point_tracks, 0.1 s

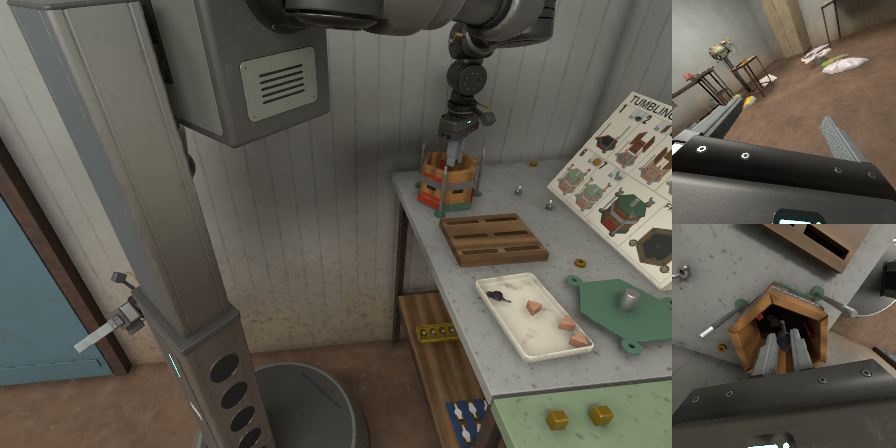R 311 -169 998, 4 82 57, -74 41 -53, 19. L -557 267 846, -68 55 -49, -46 20 86, 110. Base. Camera 1422, -5 -82 -57
0: (459.8, 113.6, 0.930)
1: (457.5, 156.2, 1.009)
2: (449.0, 161.0, 0.988)
10: (135.0, 307.3, 0.904)
11: (87.6, 340.9, 0.902)
12: (81.3, 345.2, 0.790)
base: (0.000, 0.000, 0.000)

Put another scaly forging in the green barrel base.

0: (458.0, 127.0, 0.949)
1: (454.0, 168.9, 1.023)
2: (449.7, 171.4, 1.012)
10: (135.0, 307.3, 0.904)
11: (87.6, 340.9, 0.902)
12: (81.3, 345.2, 0.789)
